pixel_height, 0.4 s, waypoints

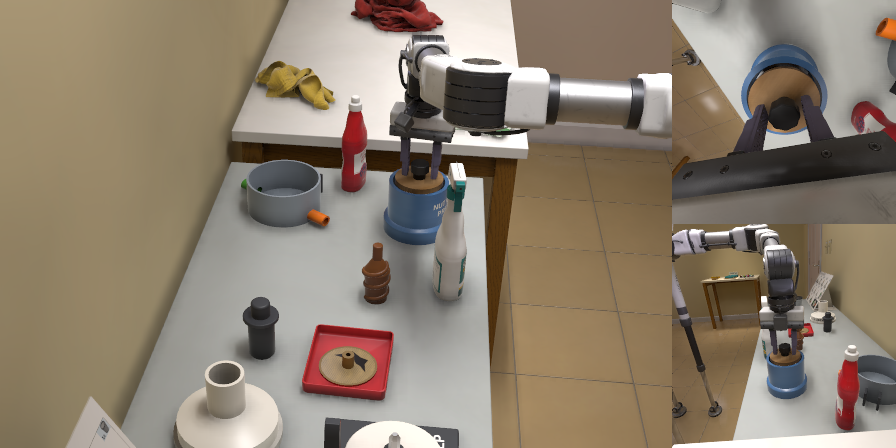R 162 865 1518, 0 100 -1, -97 0 26, 42. Base. Camera 989, 1 54 84, 100 -1 0

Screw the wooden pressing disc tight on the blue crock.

R419169124500500500458
